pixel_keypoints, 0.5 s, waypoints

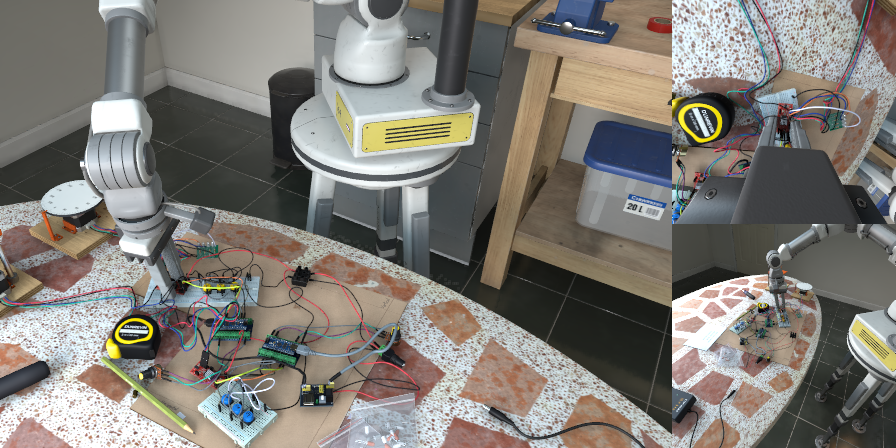R -240 87 856, 4 66 75, 26 -73 63, 19. Camera 625, 1 -79 -62

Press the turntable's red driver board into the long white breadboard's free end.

R320516506335600515342583500
